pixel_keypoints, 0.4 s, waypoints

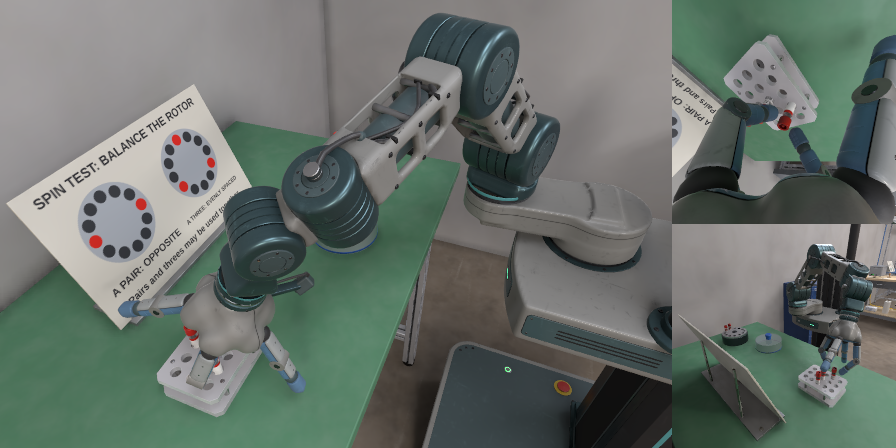R -169 175 605, -38 63 67, -23 64 -73, 28, tips 0 -24 157, 124 0 138, 0 23 157, -124 0 138. Camera 610, -4 -76 -65

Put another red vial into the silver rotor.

R397624502383672497371708507t500504500i500500500m500495500r500500500
